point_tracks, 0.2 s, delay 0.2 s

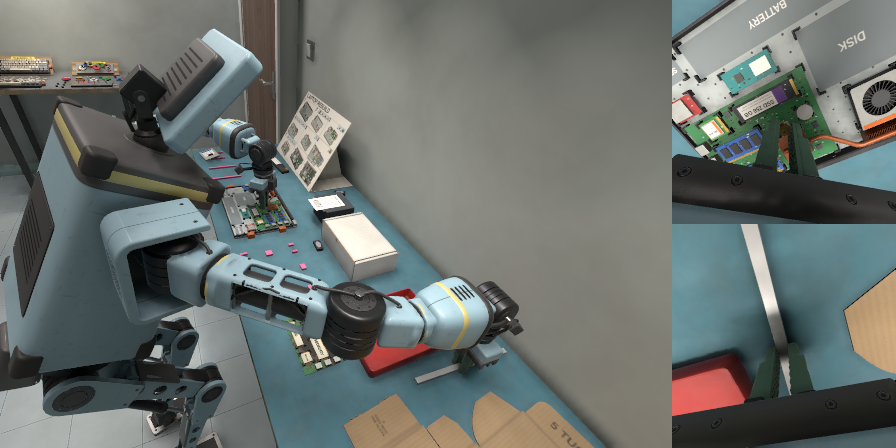R 293 330 789, -10 81 58, 35 57 -74, 12. L -264 -71 1229, -10 81 57, 26 -53 80, 12. Base. Camera 713, 9 -81 -58
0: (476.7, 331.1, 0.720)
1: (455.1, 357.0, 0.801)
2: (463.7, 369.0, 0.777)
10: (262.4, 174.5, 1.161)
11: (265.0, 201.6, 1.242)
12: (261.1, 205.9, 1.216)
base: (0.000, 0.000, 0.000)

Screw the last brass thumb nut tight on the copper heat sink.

0: (476.7, 331.1, 0.720)
1: (456.7, 359.2, 0.797)
2: (462.1, 366.7, 0.782)
10: (262.3, 174.3, 1.161)
11: (261.3, 200.3, 1.246)
12: (265.1, 207.0, 1.213)
